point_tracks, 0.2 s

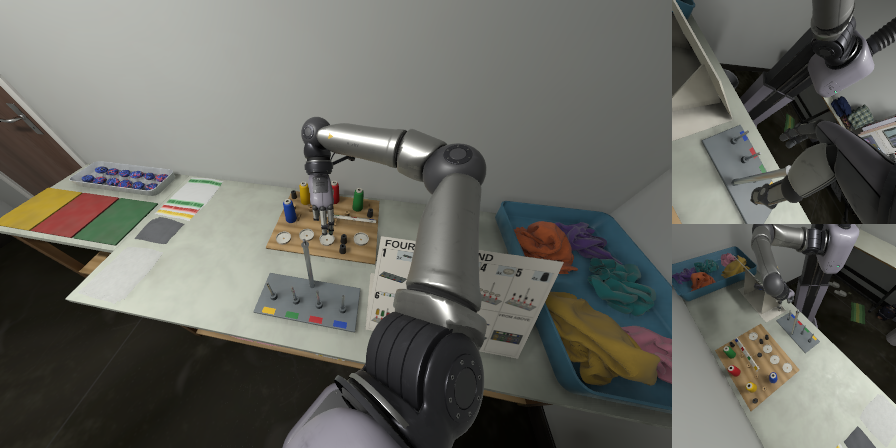R -23 -13 570, 0 66 75, 7 75 -66, 68, tips 13 -1 104, 20 80 106, 5 80 105, -8 34 55. Base. Head -45 49. Camera 716, 0 -66 -75
0: (324.3, 180.0, 0.480)
1: (325.3, 205.9, 0.599)
2: (326.8, 231.5, 0.541)
3: (0.013, -0.001, 0.104)
4: (0.020, 0.080, 0.106)
5: (0.005, 0.080, 0.105)
6: (-0.008, 0.034, 0.055)
base: (0.000, 0.000, 0.000)
head: (-0.791, 0.849)

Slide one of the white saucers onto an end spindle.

0: (327.5, 185.8, 0.522)
1: (322.3, 210.0, 0.638)
2: (335.5, 231.8, 0.585)
6: (-0.009, 0.034, 0.055)
